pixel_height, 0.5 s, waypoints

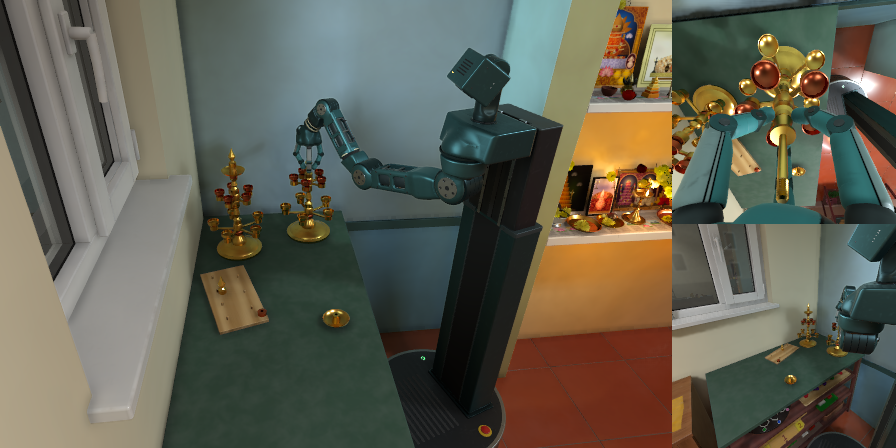R -77 735 1626, 0 100 0, 89 0 -45, 24, tips 0 -22 153, 17 10 152, -17 10 153. Base. Camera 1019, 2 51 86, 100 -3 0

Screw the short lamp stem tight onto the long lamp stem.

R308166283499398500495t500503499i499499500m503499499 B500500500
